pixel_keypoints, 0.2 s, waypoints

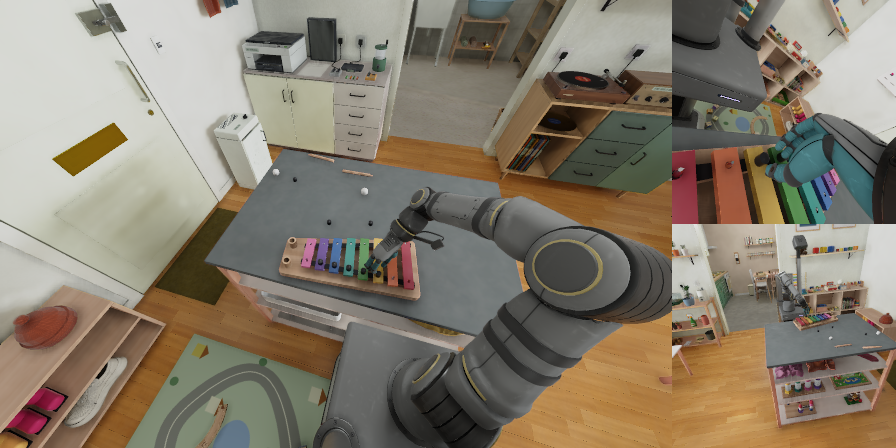R 119 120 624, -6 64 76, -86 35 -36, 20, tips 13 22 105, 17 56 105, 4 55 105. Base. Head 15 52. Camera 664, -1 -61 -79

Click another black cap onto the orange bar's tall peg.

R539501529538536526524544528t500497500i500502500m500505500 B500500500 E499500
